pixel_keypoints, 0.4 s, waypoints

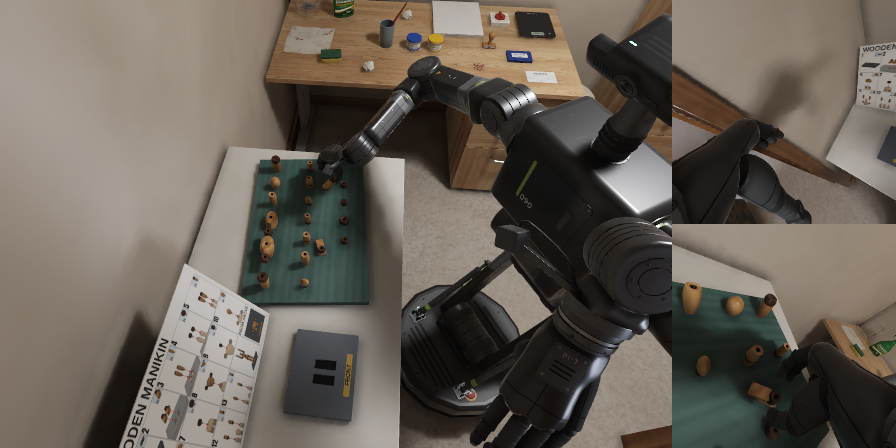R -16 -157 1284, -2 53 85, -66 -65 39, 44, tips 15 17 124, 23 76 125, 6 77 125, -10 40 66, -21 39 60. L 200 207 486, 1 55 83, 58 -68 44, 96, tips 15 12 123, 21 -106 124, 4 -106 125, -13 -107 122, -28 -104 102. Base. Camera 1050, -1 -55 -83

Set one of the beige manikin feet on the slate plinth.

R494394518499439519489425514t500506500i500491500m500493500r500500500l500500500 L706718500683696500644821500 B500500500
